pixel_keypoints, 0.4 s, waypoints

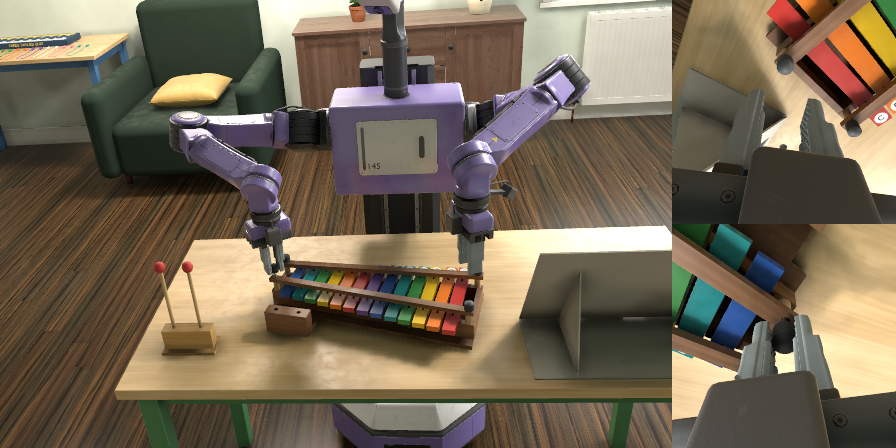R -144 98 1519, 8 87 48, -90 27 -34, 19. L 267 75 1309, 8 88 47, -26 -44 86, 32. Base. Camera 913, -8 -87 -48

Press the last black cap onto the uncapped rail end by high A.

R430500503442565501433569505 B500500500
